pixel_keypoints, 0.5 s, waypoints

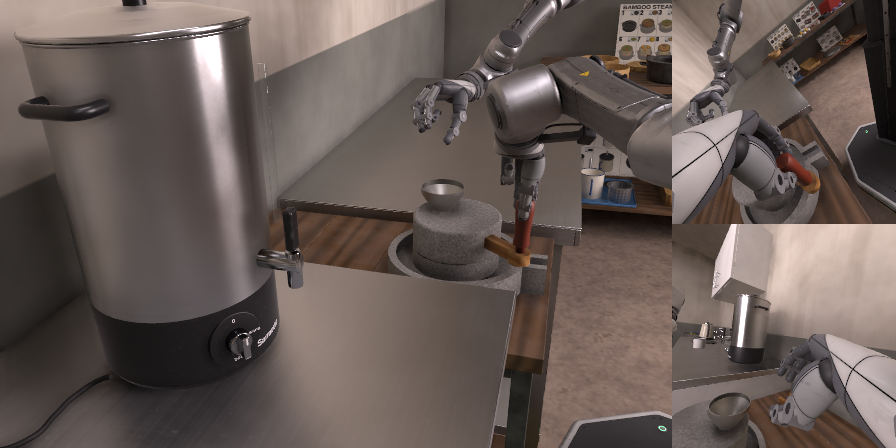R 202 -186 1178, -25 91 -32, -84 -38 -40, 42, tips 14 21 134, 26 80 136, 6 80 135, -11 44 71. L 301 -28 946, 8 88 47, -29 47 -83, 20, tips 16 -32 134, 26 -68 135, 7 -67 134, -11 -46 60. Base. Camera 1366, -5 -91 -42

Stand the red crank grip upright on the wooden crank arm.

R611285500610369499589350501t500500500i500500500m500501499r500500500 L691377507684488513685477500t502474490i497515495m500511495r500500500
